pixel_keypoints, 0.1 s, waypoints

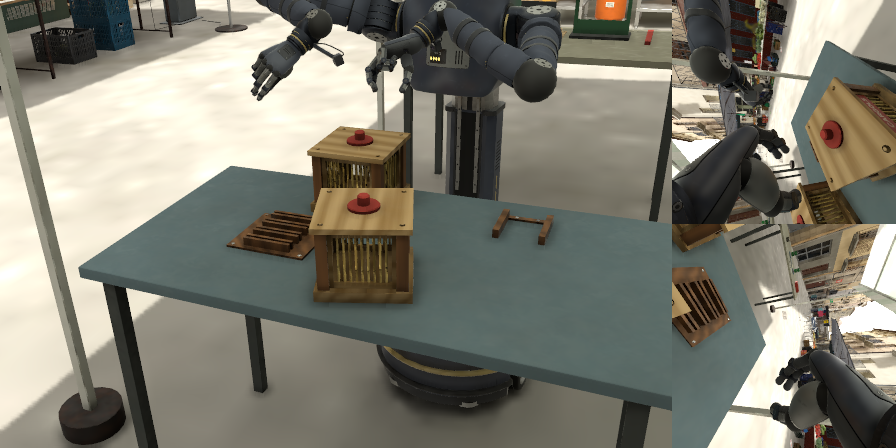R -186 -332 1809, -58 65 49, -37 33 -87, 24, tips 15 27 125, 24 67 126, 7 66 125, -10 40 66, -21 39 60. L 128 -333 1742, -19 95 -25, 97 13 -22, 53, tips 14 -13 124, 24 -80 125, 6 -81 126, -10 -40 66, -21 -39 59. Base. Camera 783, -5 -90 -44

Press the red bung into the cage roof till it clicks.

R452248499430300498423305501i500500500m500500500r500500500l499501499 L558229500567296500535292501t500500500i500500500m500500500r500500500l500500499 B499500500
